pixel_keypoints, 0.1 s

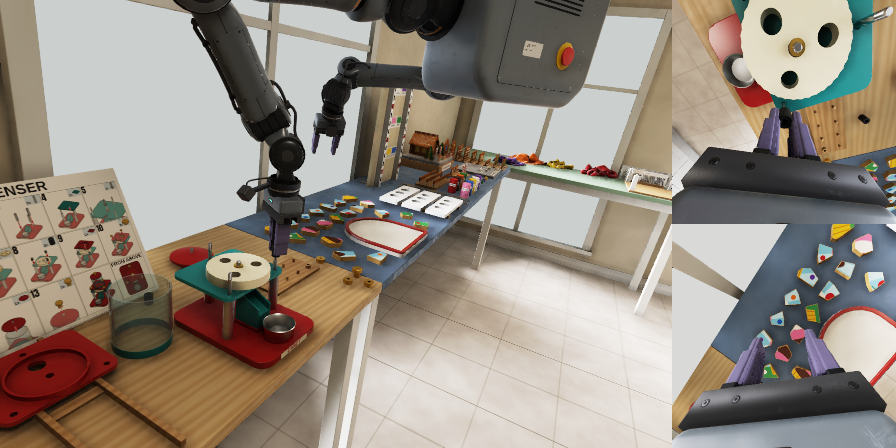R -42 -253 1433, -21 72 66, 96 2 29, 57. L -125 50 914, -13 93 35, -50 -37 78, 17. Base. Camera 550, 12 -93 -35

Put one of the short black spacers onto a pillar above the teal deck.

R494341500 L446454500439530496444537503 B500500500
